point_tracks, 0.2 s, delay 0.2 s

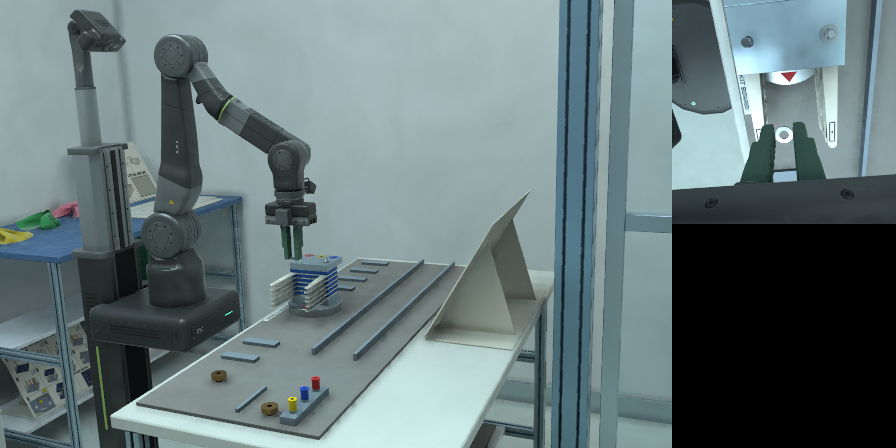R -99 70 1699, 4 98 20, 91 4 -42, 16. Base. Camera 585, -4 -98 -21
0: (289.2, 202.3, 1.675)
1: (285.4, 252.8, 1.707)
2: (298.9, 253.7, 1.692)
base: (0.000, 0.000, 0.000)

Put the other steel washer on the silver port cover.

0: (295.2, 198.7, 1.746)
1: (291.8, 247.1, 1.778)
2: (304.4, 248.0, 1.764)
